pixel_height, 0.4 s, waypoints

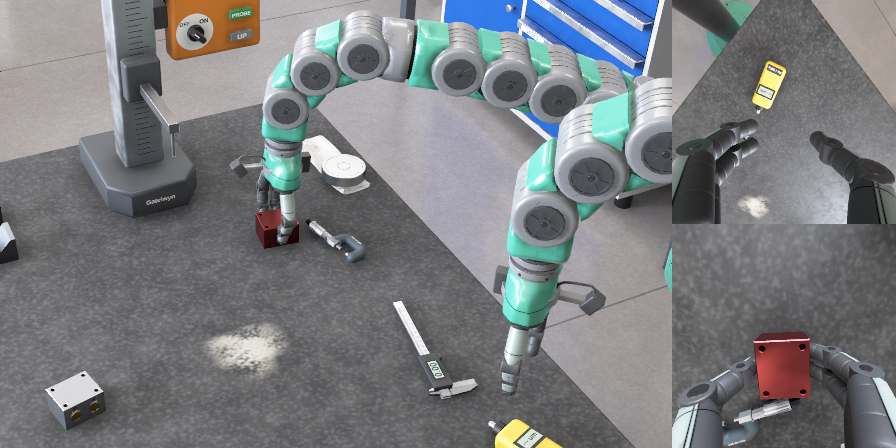R -59 1087 1449, -7 100 -2, -34 0 94, 45, tips 0 -32 145, 12 30 147, -12 30 147. L 251 914 955, 0 100 -1, -36 -1 -93, 56, tips 0 37 146, 12 -36 147, -12 -36 147. Camera 1115, 2 60 80, 100 -4 0

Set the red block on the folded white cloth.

R277208058500501500485t500526491i500480494m500480494 L517361201500500500499t500500500i500499500m500500500
